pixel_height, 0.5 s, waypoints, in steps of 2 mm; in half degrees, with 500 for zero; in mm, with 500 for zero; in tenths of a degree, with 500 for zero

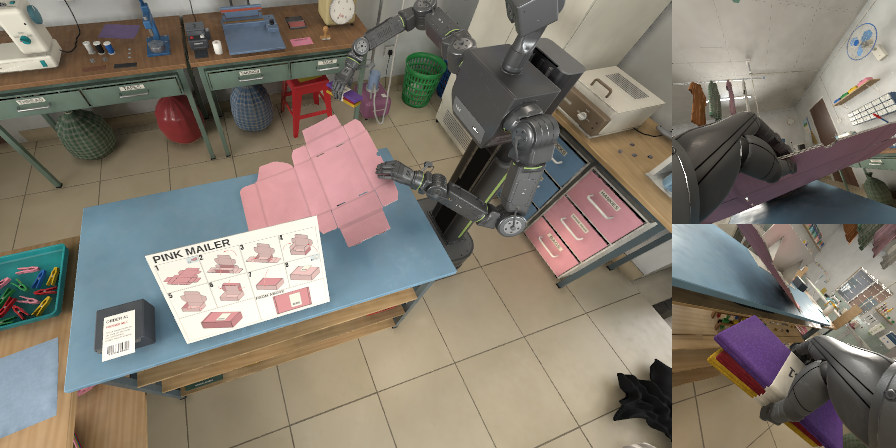R 82 877 1238, -8 99 -11, -59 -13 -80, 51, tips 13 4 105, 18 68 106, 3 68 105, -10 68 102, -23 70 92. L 196 798 746, -79 43 44, 54 82 18, 0, tips 11 -29 105, 17 -38 104, 3 -40 105, -10 -40 103, -23 -41 91. Base. Camera 1777, 5 84 54, 100 -6 0

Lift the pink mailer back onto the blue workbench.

R342095450500500500485t500519499i500490499m501496499r500496499 L379180452503500491500t503463479i497522486m501504498r501507497l500500500 B500500500
